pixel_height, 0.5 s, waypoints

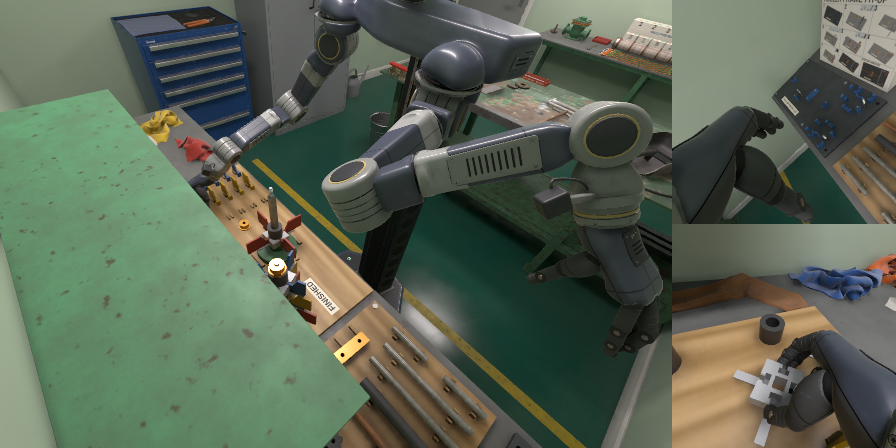R -414 758 718, -2 91 -42, -100 0 5, 50, tips 15 13 125, 23 78 126, 6 78 125, -10 40 61, -21 40 55. L 353 368 200, 0 100 0, -52 0 86, 96, tips 15 12 123, 21 -106 124, 4 -106 125, -13 -107 122, -28 -104 102. Base. Camera 791, 5 74 68, 100 -7 0

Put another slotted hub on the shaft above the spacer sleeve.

R201198119500478500485t501521497i499489499m500490498r500501496l500501498 L571309423 B500500500
